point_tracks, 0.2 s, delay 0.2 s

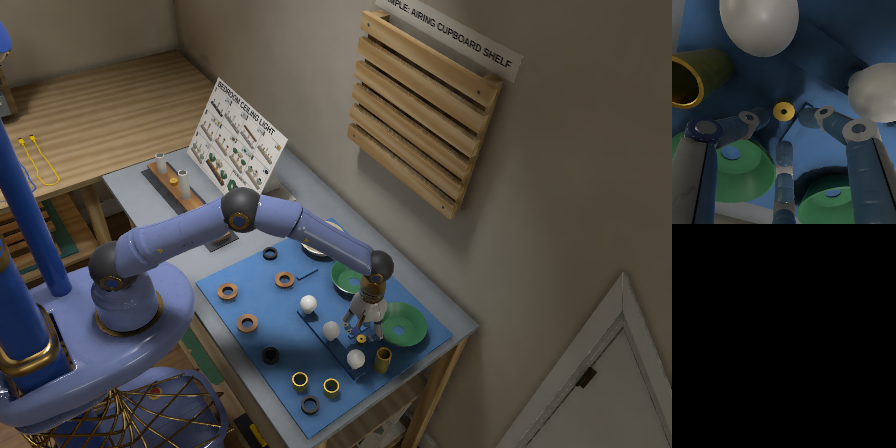R 71 275 1357, -9 71 70, -60 -60 53, 33, tips 0 -25 147, 21 12 147, -21 13 146. Base. Camera 1200, 8 -71 -70
0: (368.7, 301.0, 1.274)
1: (368.9, 336.5, 1.343)
2: (356.1, 322.0, 1.372)
3: (0.000, -0.025, 0.147)
4: (0.021, 0.012, 0.147)
5: (-0.021, 0.013, 0.146)
base: (0.000, 0.000, 0.000)

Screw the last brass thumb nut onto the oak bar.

0: (366.8, 309.4, 1.298)
1: (365.9, 342.3, 1.370)
2: (355.9, 330.8, 1.393)
3: (0.000, -0.017, 0.147)
4: (0.017, 0.010, 0.147)
5: (-0.017, 0.010, 0.146)
